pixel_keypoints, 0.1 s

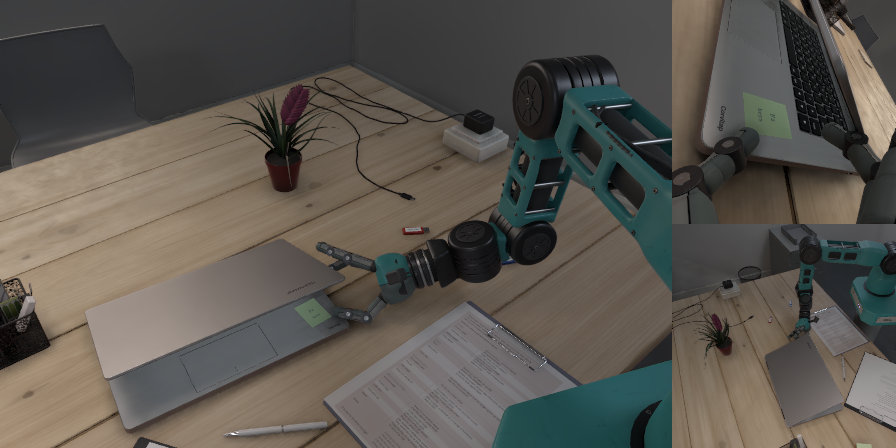R 0 113 874, -94 31 11, -31 -95 6, 43, tips 0 -25 120, 19 81 113, 0 33 123, -19 81 113. Camera 676, 1 -78 -63

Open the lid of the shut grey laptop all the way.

R571574501508648500491571502t500478501i500503497m500502500r500503497
